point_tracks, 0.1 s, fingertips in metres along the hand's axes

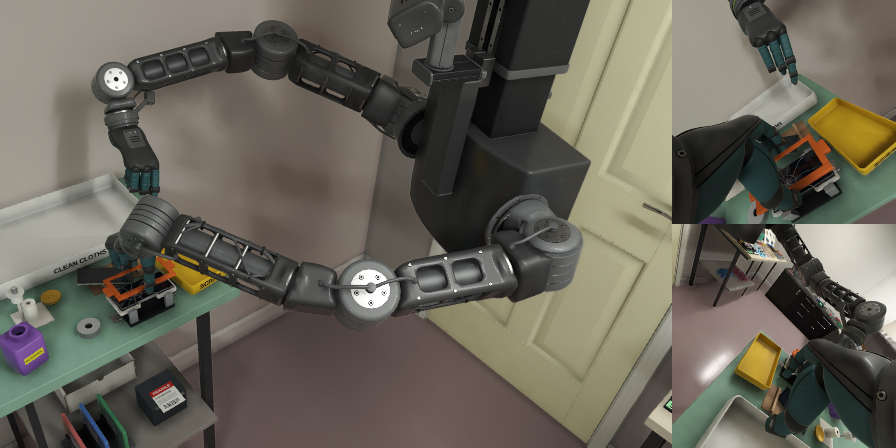R -398 -61 1276, -22 83 51, 67 51 -54, 41, tips 15 8 124, 16 85 126, 6 44 74, -10 40 66. L -366 96 1166, -9 78 62, 67 51 -55, 54, tips 15 -11 124, 24 -79 125, 6 -80 125, -10 -42 57. Base. Camera 907, 9 -78 -62
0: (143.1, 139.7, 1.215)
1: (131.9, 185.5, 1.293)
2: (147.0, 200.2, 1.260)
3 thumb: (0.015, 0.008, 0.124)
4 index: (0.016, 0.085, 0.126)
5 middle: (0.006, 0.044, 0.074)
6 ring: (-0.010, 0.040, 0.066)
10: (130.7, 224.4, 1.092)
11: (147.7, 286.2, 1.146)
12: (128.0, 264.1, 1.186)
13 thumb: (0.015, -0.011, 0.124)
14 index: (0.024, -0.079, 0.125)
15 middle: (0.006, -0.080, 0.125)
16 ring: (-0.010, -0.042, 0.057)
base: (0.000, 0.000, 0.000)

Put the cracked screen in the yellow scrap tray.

0: (143.1, 139.7, 1.215)
1: (131.9, 185.5, 1.293)
2: (146.9, 200.1, 1.260)
4 index: (0.016, 0.086, 0.126)
6 ring: (-0.010, 0.040, 0.067)
10: (130.7, 224.5, 1.092)
11: (145.7, 283.9, 1.150)
12: (129.9, 266.3, 1.182)
13 thumb: (0.017, -0.042, 0.118)
14 index: (0.023, -0.065, 0.123)
15 middle: (0.005, -0.066, 0.122)
16 ring: (-0.010, -0.043, 0.056)
base: (0.000, 0.001, 0.019)
